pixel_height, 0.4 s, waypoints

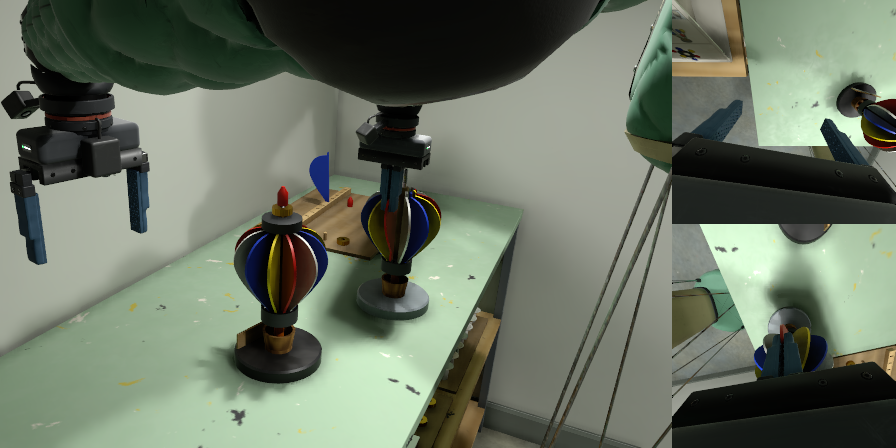R 111 321 958, 0 100 0, -90 0 43, 3. L -253 257 601, 1 100 0, 61 0 80, 110. Base. Camera 547, 2 35 93, 100 -6 0

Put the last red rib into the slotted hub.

R390202224500500500497 L090234291500500500500 B500500500
